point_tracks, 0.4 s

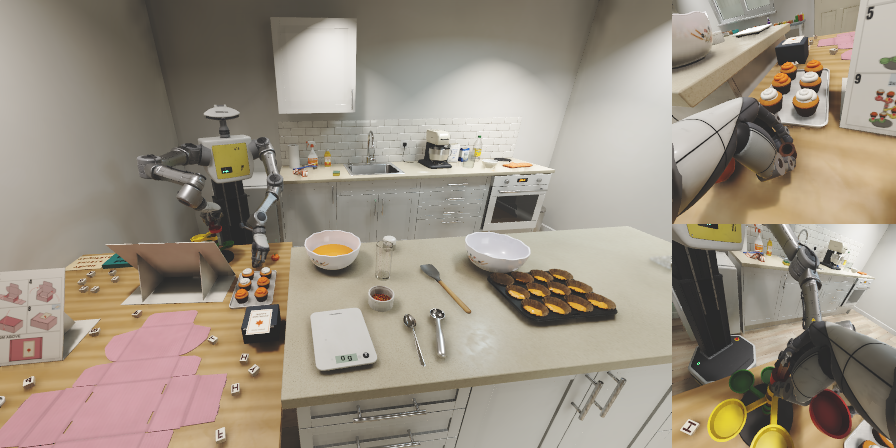R -625 -12 1405, -25 75 61, 65 -33 69, 19, tips 15 31 134, 26 66 135, 6 66 135, -11 47 60. L -409 198 1418, -29 95 15, -64 -31 70, 17, tips 16 -33 133, 25 -67 135, 6 -66 135, -11 -46 61. Base. Camera 779, -1 -91 -41
0: (210.1, 201.6, 1.332)
1: (206.7, 222.0, 1.391)
2: (214.1, 219.4, 1.418)
3: (0.015, 0.031, 0.134)
4: (0.026, 0.066, 0.135)
5: (0.006, 0.066, 0.135)
6: (-0.011, 0.047, 0.060)
10: (260.1, 239.8, 1.400)
11: (252.6, 260.6, 1.431)
12: (255.9, 263.6, 1.404)
13: (0.016, -0.033, 0.133)
14: (0.025, -0.067, 0.135)
15: (0.006, -0.066, 0.135)
16: (-0.011, -0.046, 0.061)
base: (0.000, 0.000, 0.000)

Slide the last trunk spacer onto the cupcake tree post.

0: (210.2, 201.4, 1.333)
1: (208.1, 221.4, 1.397)
2: (213.0, 219.7, 1.414)
3: (0.015, 0.030, 0.134)
4: (0.026, 0.067, 0.135)
5: (0.007, 0.068, 0.135)
10: (259.1, 234.2, 1.387)
11: (252.2, 255.7, 1.414)
12: (254.1, 257.5, 1.398)
13: (0.016, -0.053, 0.127)
14: (0.023, -0.055, 0.131)
15: (0.006, -0.057, 0.131)
16: (-0.011, -0.047, 0.060)
